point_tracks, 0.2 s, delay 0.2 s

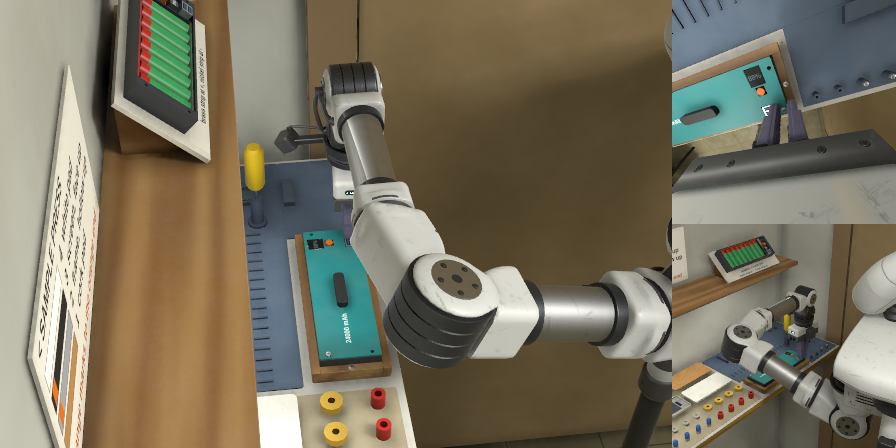R 19 0 1436, 0 73 68, -3 -68 73, 12. Camera 1021, 0 -73 -68
0: (349.9, 155.0, 1.354)
1: (349.6, 231.4, 1.424)
2: (348.7, 215.4, 1.447)

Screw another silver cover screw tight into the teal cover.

0: (350.0, 155.4, 1.354)
1: (359.3, 228.0, 1.430)
2: (339.2, 219.5, 1.442)
